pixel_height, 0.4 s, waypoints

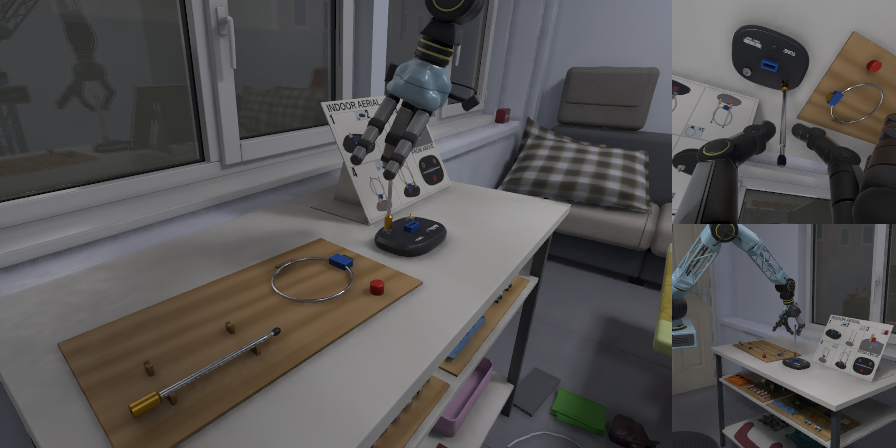R 111 166 745, -28 95 14, -43 1 -90, 21, tips 0 -23 176, 30 125 156, 0 21 178, -30 125 157. Camera 352, 0 38 92, 100 0 0

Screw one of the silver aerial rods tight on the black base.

R392154188496442484499t500500500i500499501m500500500r500500500
